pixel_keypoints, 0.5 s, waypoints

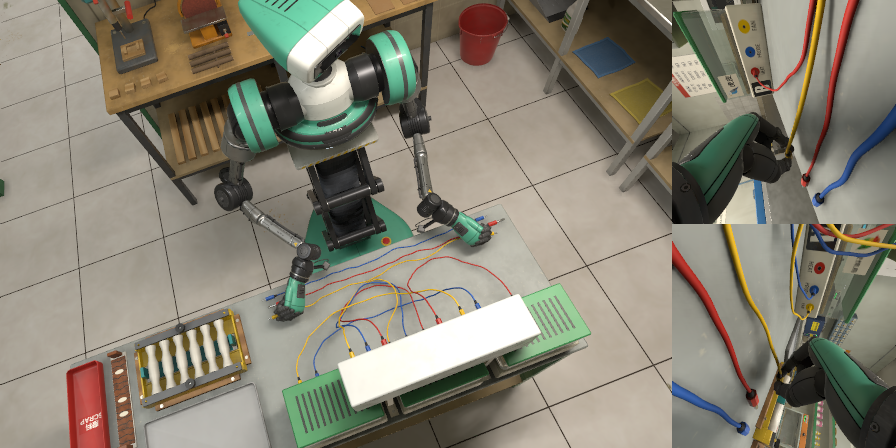R -175 276 1394, -72 54 43, 34 82 -47, 0, tips 15 37 124, 16 58 126, 7 44 64, -9 41 57, -22 41 52. L 476 30 1434, 86 -4 50, -32 -81 49, 0, tips 11 -38 123, 23 -55 126, 6 -45 63, -10 -42 56, -22 -42 51. Base. Camera 1370, -12 -45 -88

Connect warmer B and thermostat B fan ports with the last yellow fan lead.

R479587427452626422458637419t501508497i501491497m500501499r499502499l500501499 L620511468651517458652526458t507491497i494509496m500500500r500499499l501501501
